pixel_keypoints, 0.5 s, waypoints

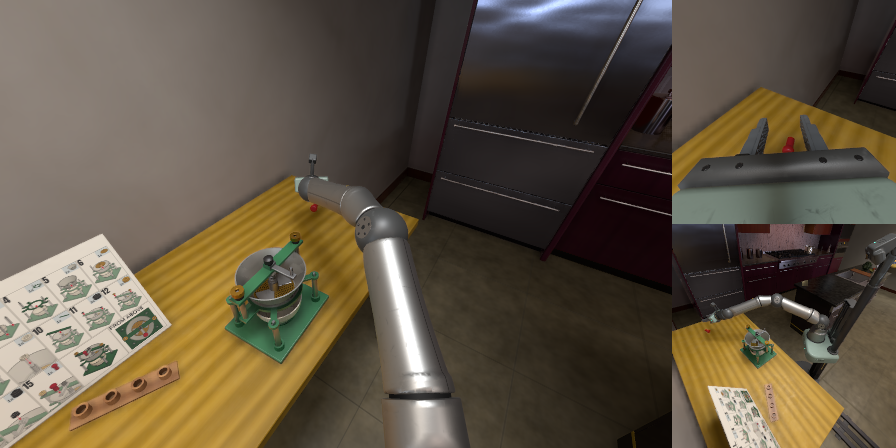R -88 -158 1069, -7 -25 97, 100 -4 6, 46. Base. Camera 702, 0 -78 -62

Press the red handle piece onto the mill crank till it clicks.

R475449514 B500500500
